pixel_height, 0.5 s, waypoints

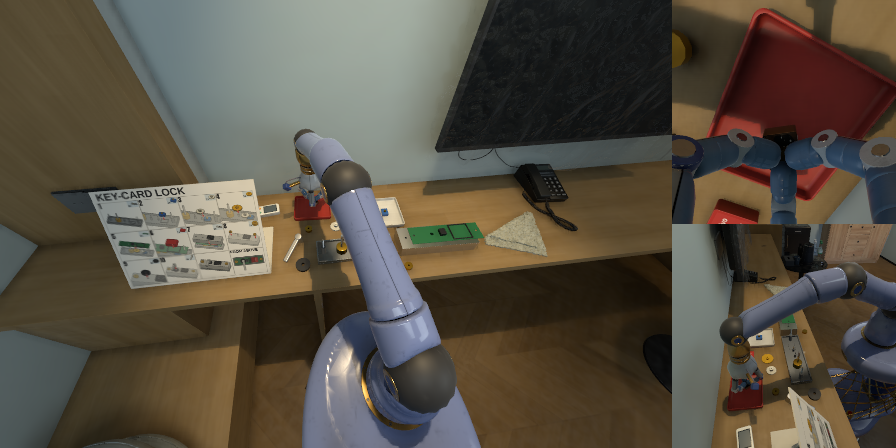R -84 656 640, 1 100 0, -2 0 100, 4, tips 0 -11 132, 8 5 133, -8 4 132. Camera 701, 0 78 63, 100 0 0

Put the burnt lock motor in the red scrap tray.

R313201041500500500496t500502499i496497497m503499498
